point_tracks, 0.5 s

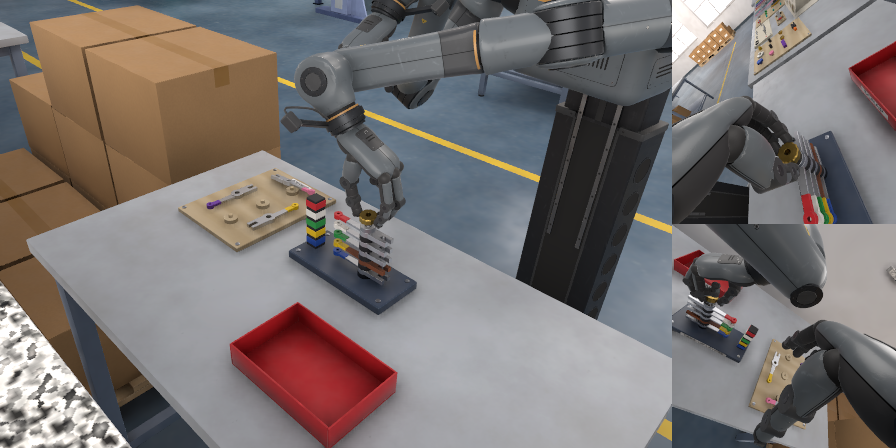R 54 -244 1049, -2 84 55, -79 32 -52, 96, tips 17 -13 122, 29 106 123, 6 107 125, -18 107 121. L 52 -19 910, -3 84 54, -84 -32 45, 24, tips 18 -27 123, 26 -71 125, 6 -64 124, -14 -43 56. Base. Camera 619, 2 -84 -55
0: (367.2, 24.4, 0.983)
1: (387.4, 85.0, 1.079)
2: (339.3, 97.6, 1.019)
3: (0.017, -0.013, 0.122)
4: (0.029, 0.106, 0.123)
5: (0.006, 0.107, 0.125)
6: (-0.018, 0.107, 0.121)
10: (372.6, 142.4, 0.846)
11: (356.0, 207.0, 0.920)
12: (379.4, 215.3, 0.900)
13: (0.018, -0.027, 0.123)
14: (0.026, -0.071, 0.125)
15: (0.006, -0.064, 0.124)
16: (-0.014, -0.043, 0.056)
base: (0.000, 0.000, 0.000)

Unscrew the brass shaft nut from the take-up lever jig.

0: (367.1, 24.5, 0.983)
1: (387.3, 85.1, 1.079)
2: (339.2, 97.7, 1.019)
10: (371.6, 144.1, 0.844)
11: (355.2, 205.2, 0.927)
12: (378.1, 220.6, 0.890)
13: (0.018, -0.022, 0.123)
14: (0.026, -0.073, 0.125)
15: (0.006, -0.074, 0.124)
16: (-0.013, -0.040, 0.064)
